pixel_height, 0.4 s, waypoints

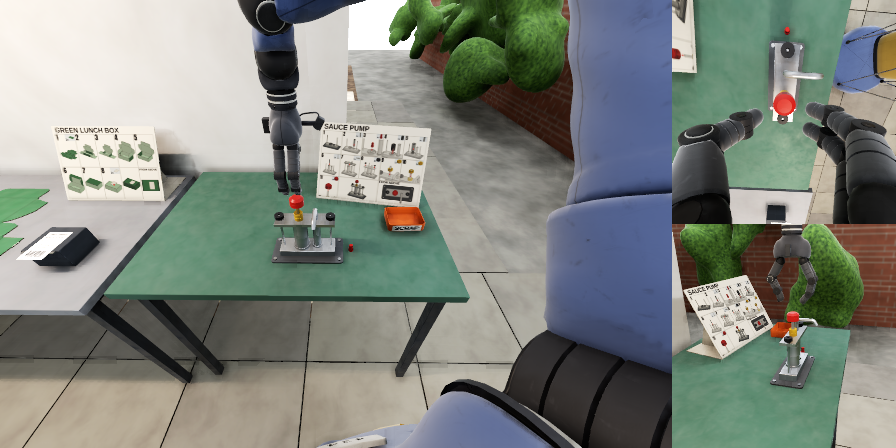R -111 333 540, 0 100 0, 0 0 -100, 54, tips 0 -39 176, 15 37 178, -15 37 178. Camera 607, 0 67 74, 100 0 0

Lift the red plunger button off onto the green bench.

R295196219500501500499t500500500i500500500m500500500
